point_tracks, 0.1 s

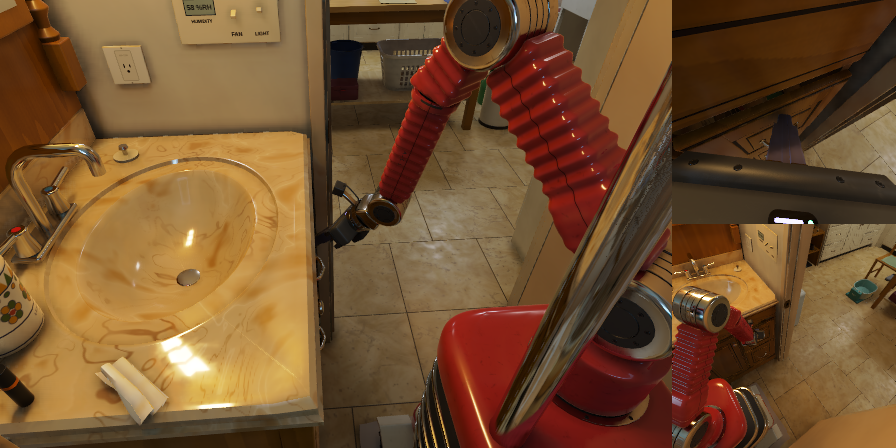R -51 41 1057, -59 32 74, 51 -56 65, 0. Camera 1440, -1 -77 -64
0: (343.8, 224.4, 0.968)
1: (313.1, 241.5, 1.051)
2: (317.4, 236.9, 1.064)

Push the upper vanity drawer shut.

0: (339.3, 224.4, 0.968)
1: (308.8, 241.5, 1.050)
2: (313.1, 237.0, 1.063)
